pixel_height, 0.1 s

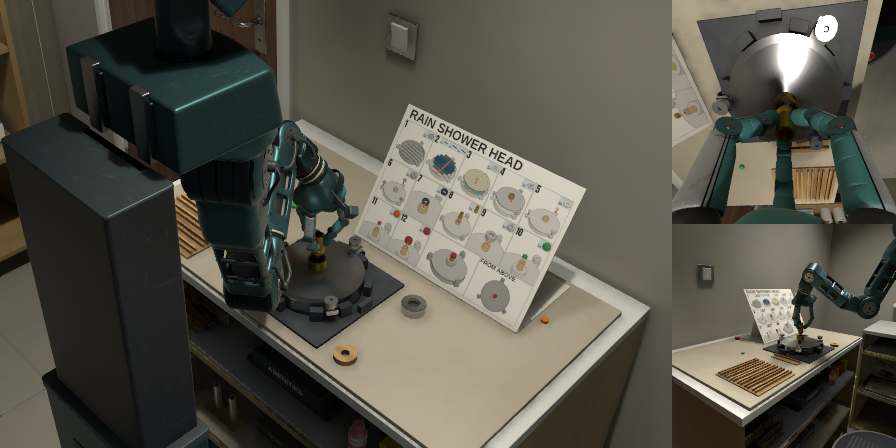R -1 1042 1302, 1 100 1, -98 1 -19, 16, tips 0 -15 152, 15 9 152, -14 8 152. Base. Camera 1171, 2 61 79, 100 -3 0

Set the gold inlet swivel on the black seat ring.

R317239128500500500485t500513494i485491492m516490491 B500500500
